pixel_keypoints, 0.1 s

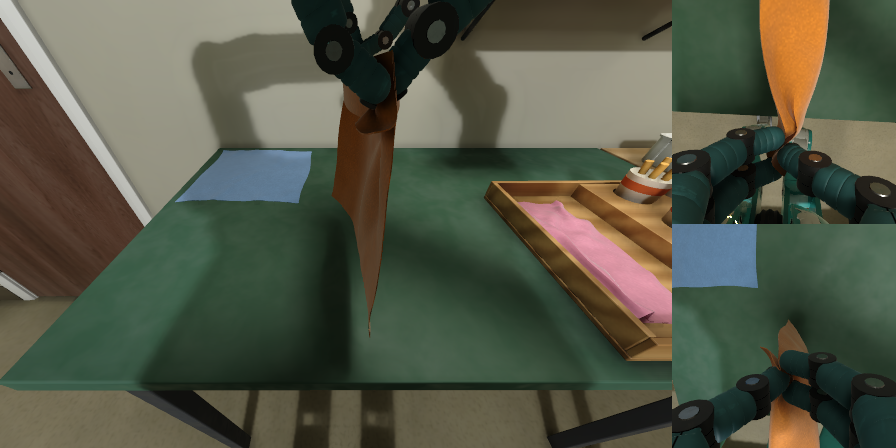R 28 -203 264, -20 75 63, 98 16 13, 0, tips 0 -5 143, 12 5 146, -12 6 145. L 24 -74 112, -1 76 65, 100 1 0, 0, tips 0 4 142, 12 -8 145, -12 -7 144. Base. Head 0 40. Camera 273, 0 -76 -64

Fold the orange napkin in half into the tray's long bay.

R566069480515215485532221485t500512494i500490496m500489495 L689015384573244465529243465t500490495i500509496m500508497 B500500500 E500500
